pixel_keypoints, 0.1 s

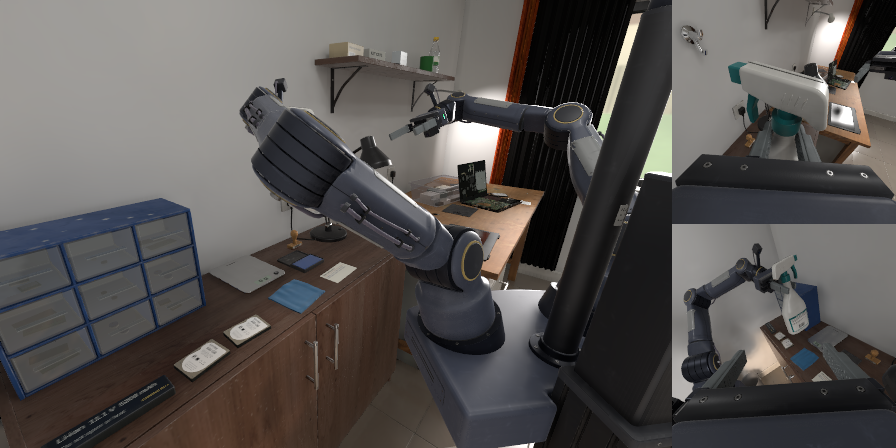R 206 -271 924, -82 48 -30, -41 -13 90, 110. L -88 -223 830, 27 1 96, 96 10 -27, 31. Camera 1333, 1 -93 -36

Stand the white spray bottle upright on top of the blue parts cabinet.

R596342501581359501555368501 L428344467448366482441367469
